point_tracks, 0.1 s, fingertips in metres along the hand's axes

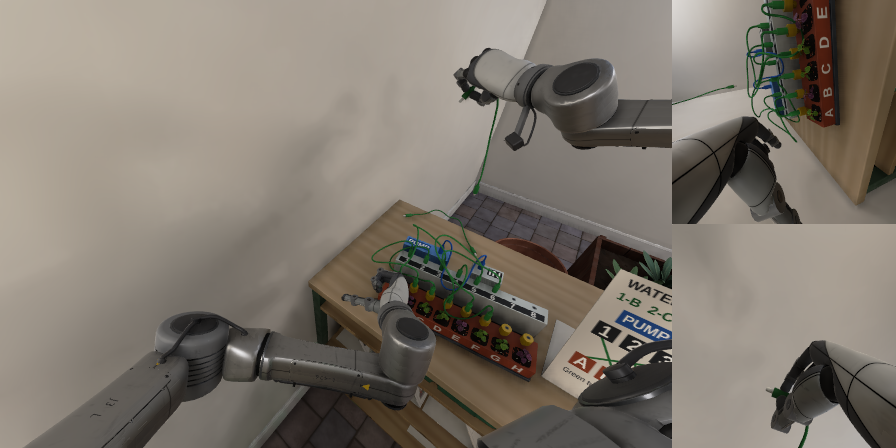R 290 -289 600, 12 -20 97, -74 -68 -4, 0, tips 18 40 121, 19 61 123, 7 48 68, -11 46 60. L 73 149 658, -60 -7 79, -74 41 -53, 73, tips 9 10 133, 16 -112 134, 7 -47 80, -11 -43 71. Base. Head -19 42. Camera 715, 0 -74 -67
0: (492.0, 72.0, 0.483)
1: (471.6, 93.7, 0.600)
2: (465.0, 87.3, 0.599)
3 thumb: (0.018, 0.040, 0.121)
4 index: (0.019, 0.061, 0.123)
5 middle: (0.007, 0.048, 0.068)
6 ring: (-0.011, 0.046, 0.060)
10: (406.2, 300.2, 0.563)
11: (351.7, 296.3, 0.633)
12: (378.4, 275.4, 0.683)
13 thumb: (0.009, 0.010, 0.133)
14 index: (0.016, -0.112, 0.134)
15 middle: (0.007, -0.047, 0.080)
16 ring: (-0.011, -0.043, 0.071)
base: (0.000, 0.000, 0.000)
head: (-0.328, 0.732)

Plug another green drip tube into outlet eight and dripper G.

0: (481.5, 68.0, 0.460)
1: (458.5, 85.6, 0.577)
2: (451.1, 79.7, 0.574)
3 thumb: (0.021, 0.067, 0.108)
4 index: (0.025, 0.036, 0.106)
10: (406.3, 300.2, 0.563)
11: (351.7, 296.3, 0.633)
12: (378.5, 275.4, 0.683)
base: (0.000, 0.000, 0.001)
head: (-0.326, 0.732)
